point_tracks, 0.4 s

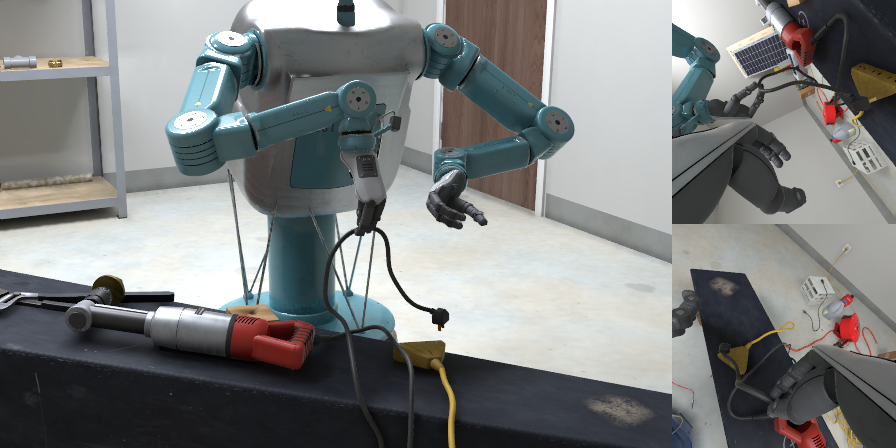R 51 3 1695, -12 78 62, 26 62 -74, 4, tips 14 32 126, 21 50 125, 2 52 127. L 246 -6 1755, 52 49 -70, 81 -2 59, 42, tips 15 -18 125, 21 -76 126, 4 -75 125. Camera 1101, 0 -96 -27
0: (373.2, 169.8, 1.621)
1: (361.8, 220.3, 1.704)
2: (365.6, 228.8, 1.686)
3: (0.014, 0.032, 0.126)
4: (0.021, 0.050, 0.125)
5: (0.002, 0.052, 0.127)
10: (429.7, 189.8, 1.839)
11: (480.3, 219.6, 1.773)
12: (455.8, 220.2, 1.737)
13: (0.015, -0.018, 0.125)
14: (0.021, -0.076, 0.126)
15: (0.004, -0.075, 0.125)

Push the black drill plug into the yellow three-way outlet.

0: (373.1, 169.5, 1.620)
1: (362.1, 220.7, 1.702)
2: (365.2, 227.7, 1.687)
3: (0.019, 0.066, 0.112)
4: (0.019, 0.033, 0.117)
5: (0.005, 0.039, 0.120)
10: (420.8, 196.9, 1.798)
11: (469.4, 240.2, 1.762)
12: (447.3, 244.0, 1.720)
